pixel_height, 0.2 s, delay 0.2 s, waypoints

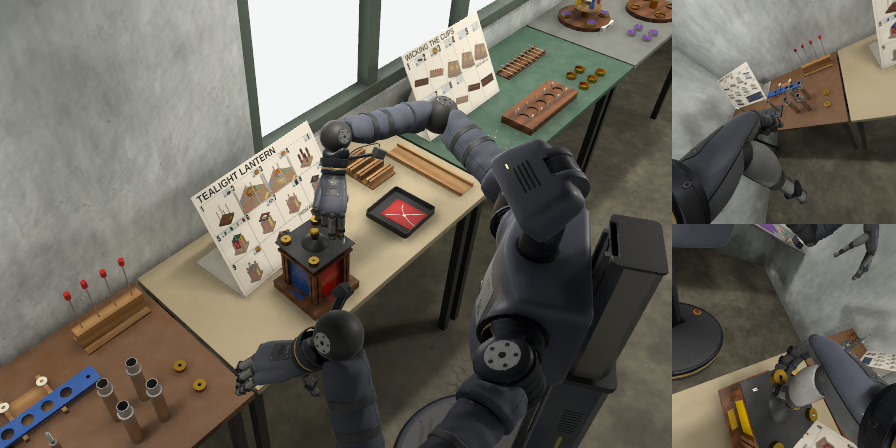R 2 1052 1050, -1 100 0, -8 0 -100, 16, tips 14 29 125, 24 61 126, 5 59 125, -10 42 56, -22 42 51. L -94 938 571, 0 100 0, 97 0 -26, 96, tips 15 12 123, 21 -106 124, 4 -106 125, -13 -107 122, -28 -104 102. Base. Camera 1287, 0 70 71, 100 0 0

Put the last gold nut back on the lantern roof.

R343230213501476498486t502515496i499491497m501496498r501499501l501499501 L280382348 B500500500
